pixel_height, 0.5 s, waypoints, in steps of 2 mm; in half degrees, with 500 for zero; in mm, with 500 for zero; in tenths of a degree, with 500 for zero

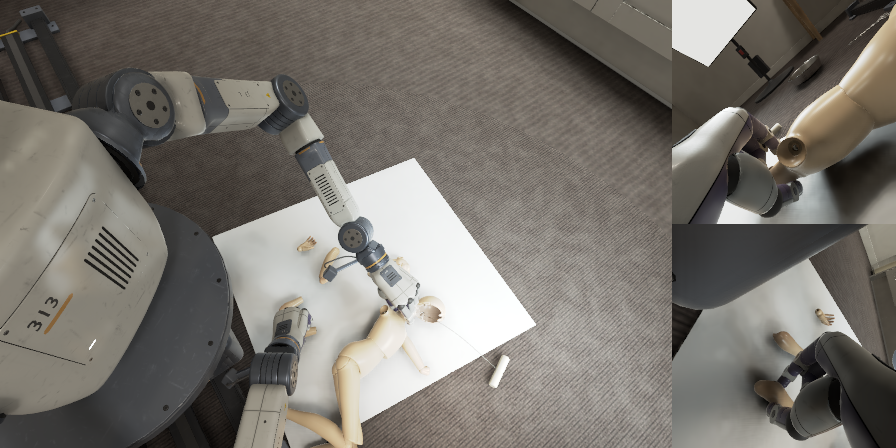R -60 886 202, 33 94 8, -23 0 97, 9, tips 15 30 124, 15 62 126, 7 45 63, -10 42 56, -22 42 51. L 177 864 237, 35 87 -35, -54 49 68, 13, tips 15 -27 124, 15 -67 126, 6 -45 62, -10 -43 56, -22 -41 51. Base. Camera 908, 2 88 48, 100 -3 0

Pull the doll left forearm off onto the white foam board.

R299332012500500500504t500496500i500503500m500500501r500500500l500500500 L402314023500500500487t503469488i506533486m500500500r500500500l501500500
